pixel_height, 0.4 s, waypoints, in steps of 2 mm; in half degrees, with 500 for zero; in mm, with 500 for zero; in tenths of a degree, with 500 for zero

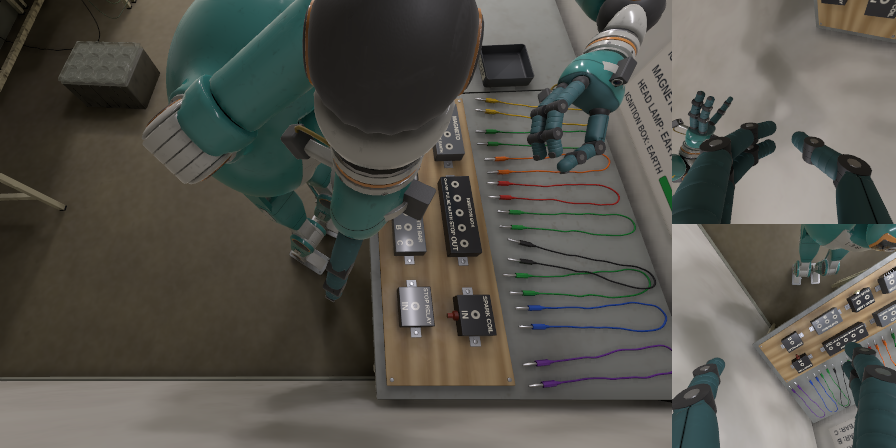R 18 339 122, 0 100 0, 50 0 87, 126, tips 0 -75 146, 12 74 147, -12 74 147. L 278 382 242, -50 21 -84, 81 45 -37, 16, tips 0 17 145, 12 -16 146, -12 -16 146. Base. Camera 1580, -5 93 36, 100 5 0

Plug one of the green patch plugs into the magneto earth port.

R366231621 L605161587521444614501t500500500i500500500m500500500 B500500500
